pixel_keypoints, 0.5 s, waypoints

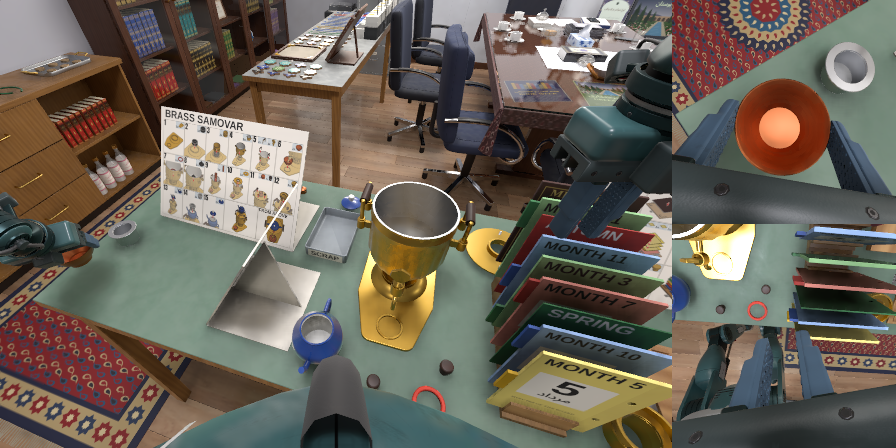R 259 1 327, 0 71 70, 100 0 1, 22. L -577 57 664, -27 21 94, 89 -33 33, 77. Base. Head 0 45. Camera 610, 0 -71 -70

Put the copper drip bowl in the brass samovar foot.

R822340500 L218481239284494291228520282 B500500500
